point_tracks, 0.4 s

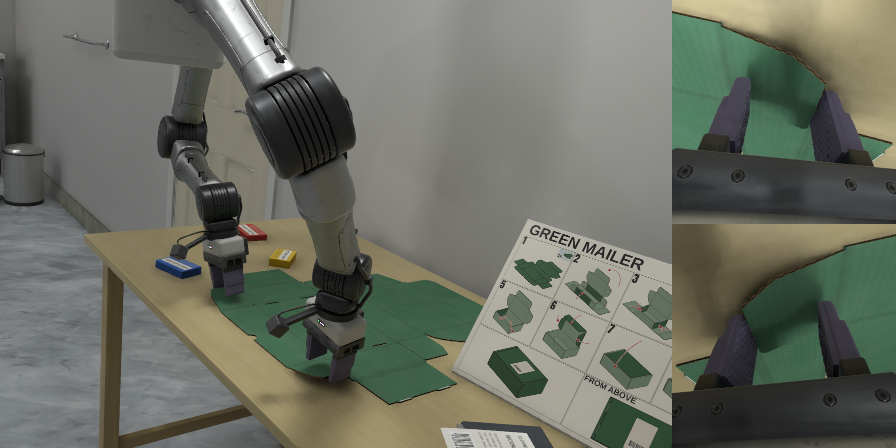R -12 223 1100, -13 87 47, -61 -44 66, 52. L -218 125 1367, 9 98 19, -54 -11 83, 52. Base. Camera 542, 11 -96 -27
0: (336.9, 299.5, 1.044)
1: (341.1, 373.0, 1.076)
2: (314.4, 347.5, 1.124)
10: (219.7, 226.9, 1.344)
11: (220.0, 281.6, 1.397)
12: (234.5, 288.2, 1.337)
base: (0.000, 0.000, 0.000)

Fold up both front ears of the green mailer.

0: (330.5, 299.6, 1.033)
1: (336.6, 367.6, 1.083)
2: (311.7, 340.3, 1.126)
10: (212.3, 224.1, 1.340)
11: (220.7, 279.5, 1.390)
12: (234.5, 283.1, 1.331)
